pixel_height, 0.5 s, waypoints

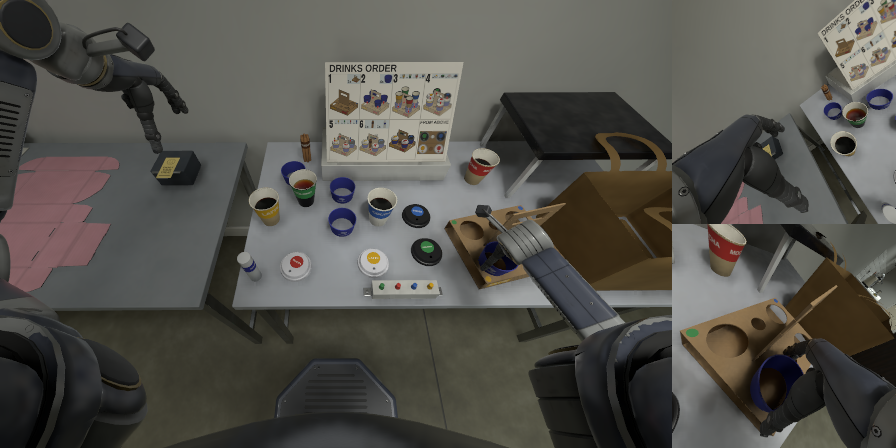R 445 631 317, 0 100 1, 86 0 51, 96, tips 15 -13 123, 24 106 124, 6 106 125, -10 41 62, -21 39 57. L -313 298 422, 0 100 0, 0 0 -100, 96, tips 15 12 123, 23 -106 124, 6 -106 125, -10 -40 66, -21 -39 60. Base. Head 0 56. Camera 720, 0 83 56, 100 0 0

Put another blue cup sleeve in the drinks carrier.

R535220258500499500499t500500500i500500500m500500500r500500503l500500502 Lt500500500i500500500m500500500r500501500l500500500 B500500500
